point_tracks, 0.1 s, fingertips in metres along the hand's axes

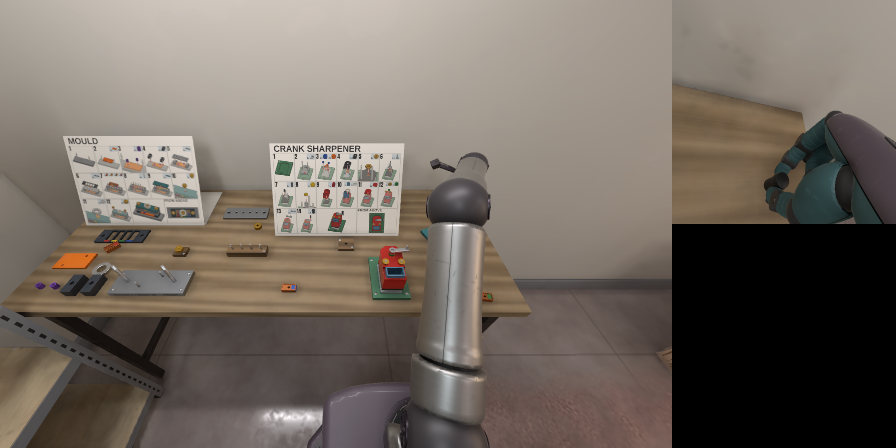R 428 -91 925, 0 71 71, 50 -61 61, 2, tips 15 35 124, 16 60 125, 7 45 63, -10 41 57, -21 41 52. Base. Head 0 45. Camera 1417, 0 -71 -71
0: (462.5, 170.6, 0.840)
1: (450.2, 200.0, 0.918)
2: (451.5, 196.6, 0.932)
3 thumb: (0.015, 0.035, 0.124)
4 index: (0.016, 0.060, 0.125)
5 middle: (0.007, 0.045, 0.063)
6 ring: (-0.010, 0.041, 0.057)
7 little: (-0.021, 0.041, 0.052)
base: (0.000, 0.000, 0.000)
head: (0.001, 0.782)

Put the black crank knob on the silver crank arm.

0: (472.4, 155.3, 0.781)
1: (458.4, 188.0, 0.860)
2: (459.5, 185.0, 0.872)
3 thumb: (0.016, 0.045, 0.121)
4 index: (0.018, 0.051, 0.122)
7 little: (-0.021, 0.041, 0.051)
